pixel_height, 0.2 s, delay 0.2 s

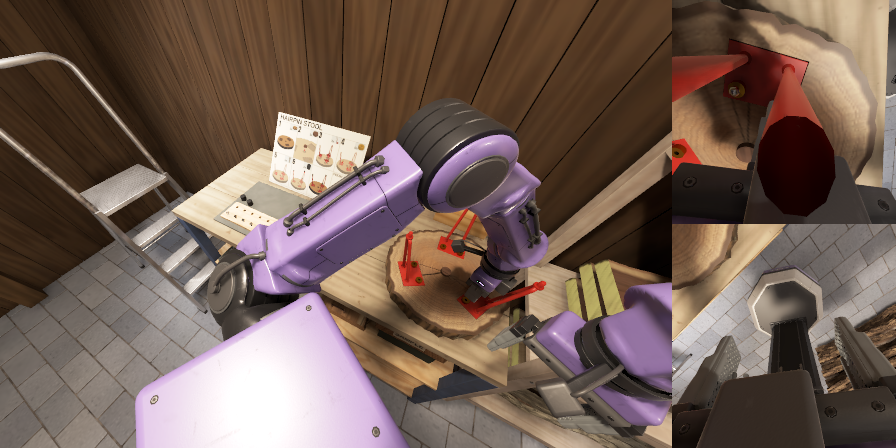R 283 388 47, 0 100 0, 53 0 -85, 94. L 363 567 249, 4 100 -5, -80 0 -59, 9. Base. Head 58 49. Camera 665, 0 75 66, 100 0 0

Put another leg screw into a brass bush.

R531375277 L470294082500500500495 B500500500
